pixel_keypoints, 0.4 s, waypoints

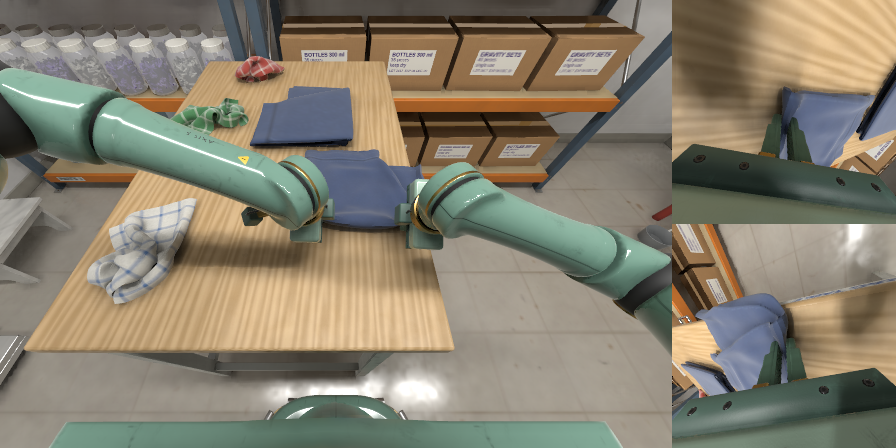R 144 -2 510, -2 12 99, -6 99 -12, 9. L -42 -13 518, 6 12 99, 2 -99 12, 10. Base. Head 0 55. Camera 1245, 0 -57 -82

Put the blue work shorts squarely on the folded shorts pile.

R618308232582376299583393294 L457302231472370298472389292 B500500500
